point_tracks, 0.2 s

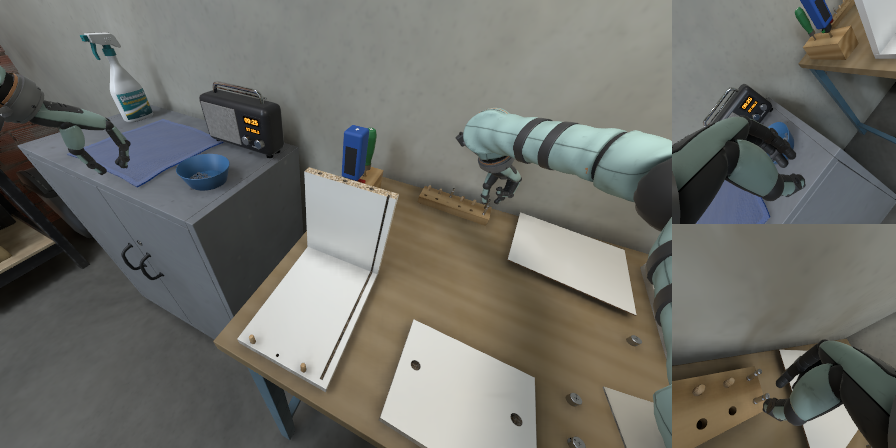R 380 -59 638, -4 74 67, 100 -2 8, 9, tips 13 24 104, 13 54 105, 5 37 63. L -397 -105 460, -5 73 68, -57 53 -62, 18, tips 13 -24 105, 20 -55 105, 6 -55 105. Base. Head -14 32. Camera 441, 4 -73 -68
0: (516.2, 153.7, 0.557)
1: (485.4, 198.9, 0.636)
2: (496.6, 198.8, 0.639)
3: (0.013, 0.024, 0.104)
4: (0.013, 0.054, 0.105)
5: (0.005, 0.037, 0.063)
10: (65.0, 89.8, 0.379)
11: (97.2, 167.8, 0.449)
12: (121.0, 159.3, 0.472)
13: (0.013, -0.024, 0.105)
14: (0.020, -0.055, 0.105)
15: (0.006, -0.055, 0.105)
base: (0.000, 0.000, 0.000)
head: (-0.245, 0.563)

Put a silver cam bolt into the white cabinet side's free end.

0: (515.4, 155.3, 0.559)
1: (484.5, 199.9, 0.639)
2: (495.9, 199.9, 0.641)
3: (0.012, 0.024, 0.105)
4: (0.012, 0.054, 0.105)
10: (64.5, 89.7, 0.378)
11: (96.9, 167.8, 0.448)
12: (120.8, 159.3, 0.471)
13: (0.013, -0.024, 0.104)
14: (0.020, -0.054, 0.105)
